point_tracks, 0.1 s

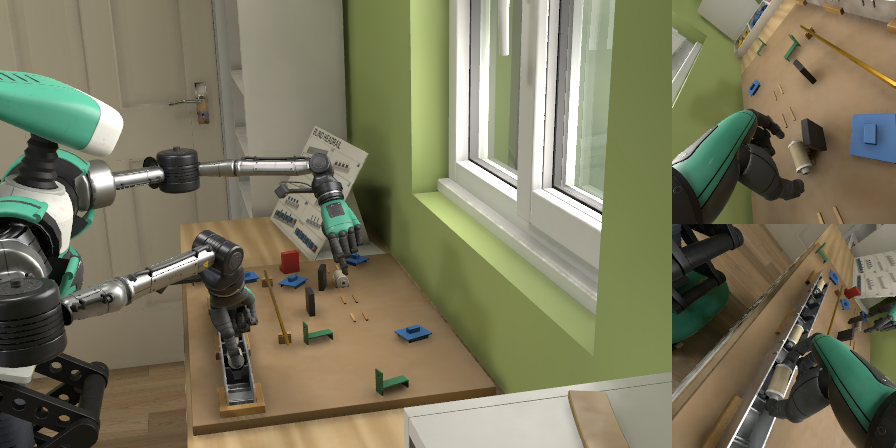R -174 222 1394, 22 96 16, -19 -12 97, 34, tips 15 12 124, 15 77 125, 6 45 63, -10 43 56, -22 42 51. L 11 87 1809, 18 93 31, -21 -27 94, 44, tips 15 -6 124, 15 -87 125, 6 -43 74, -10 -40 66, -21 -39 59. Base. Camera 686, -4 -95 -30
0: (216.2, 286.1, 1.374)
1: (234.5, 357.1, 1.368)
2: (232.5, 348.4, 1.420)
3: (0.015, 0.012, 0.124)
4: (0.015, 0.077, 0.125)
5: (0.006, 0.045, 0.063)
6: (-0.010, 0.043, 0.056)
7: (-0.022, 0.042, 0.051)
10: (329.7, 211.7, 1.772)
11: (336.7, 257.7, 1.839)
12: (343.0, 267.0, 1.779)
13: (0.015, -0.006, 0.124)
14: (0.015, -0.087, 0.125)
15: (0.006, -0.043, 0.074)
16: (-0.010, -0.040, 0.066)
17: (-0.021, -0.039, 0.059)
base: (0.000, 0.000, 0.000)

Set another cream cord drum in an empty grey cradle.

0: (216.4, 287.8, 1.373)
1: (234.5, 357.3, 1.378)
2: (233.0, 350.4, 1.415)
3: (0.016, 0.024, 0.123)
4: (0.016, 0.066, 0.124)
6: (-0.011, 0.044, 0.055)
7: (-0.021, 0.041, 0.052)
10: (329.7, 211.6, 1.772)
11: (336.6, 257.6, 1.839)
12: (342.9, 266.9, 1.779)
16: (-0.010, -0.041, 0.066)
